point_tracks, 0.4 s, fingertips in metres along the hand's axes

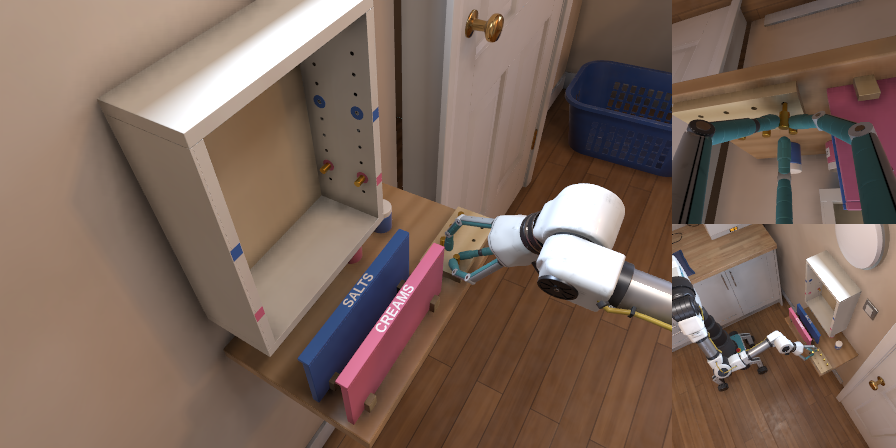R 215 57 906, -33 21 92, -94 4 -35, 15, tips 0 -11 200, 9 6 199, -16 10 200. Base. Camera 759, -10 -69 -72
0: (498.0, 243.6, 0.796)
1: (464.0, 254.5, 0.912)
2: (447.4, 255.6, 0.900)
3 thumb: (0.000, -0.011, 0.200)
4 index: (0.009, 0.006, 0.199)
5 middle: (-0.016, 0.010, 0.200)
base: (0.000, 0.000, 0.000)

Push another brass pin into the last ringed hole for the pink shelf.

0: (504.8, 204.5, 0.752)
1: (460.3, 230.8, 0.858)
2: (450.4, 229.4, 0.850)
3 thumb: (0.000, -0.005, 0.198)
4 index: (0.002, -0.002, 0.196)
